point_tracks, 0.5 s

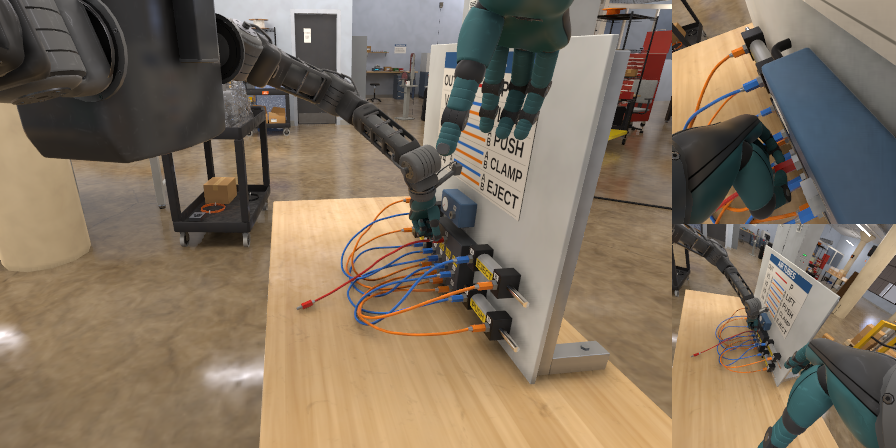R 122 -83 362, -15 87 47, 60 -31 74, 96, tips 15 -12 123, 21 106 124, 4 106 125, -13 107 122. L 257 48 1040, 30 95 -2, 9 -5 -99, 1, tips 13 -36 105, 18 -59 109, 7 -45 63, -10 -43 55. Base. Camera 575, 0 -92 -38
0: (522.2, -27.7, 0.305)
1: (447.1, 139.5, 0.319)
2: (493.0, 121.5, 0.406)
3: (0.015, -0.012, 0.123)
4: (0.021, 0.106, 0.124)
5: (0.004, 0.106, 0.125)
6: (-0.013, 0.107, 0.122)
10: (421.6, 197.1, 1.043)
11: (437.5, 242.1, 1.030)
12: (434.7, 242.1, 1.051)
13: (0.013, -0.036, 0.105)
14: (0.018, -0.059, 0.109)
15: (0.007, -0.045, 0.063)
16: (-0.010, -0.043, 0.055)
base: (0.000, 0.000, 0.000)

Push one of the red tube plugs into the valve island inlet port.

0: (524.0, -28.5, 0.305)
1: (449.0, 138.8, 0.319)
2: (494.5, 120.9, 0.406)
10: (420.4, 198.1, 1.043)
11: (435.3, 243.4, 1.030)
12: (432.7, 243.4, 1.050)
13: (0.020, -0.052, 0.096)
14: (0.022, -0.041, 0.097)
15: (0.007, -0.045, 0.062)
16: (-0.010, -0.044, 0.055)
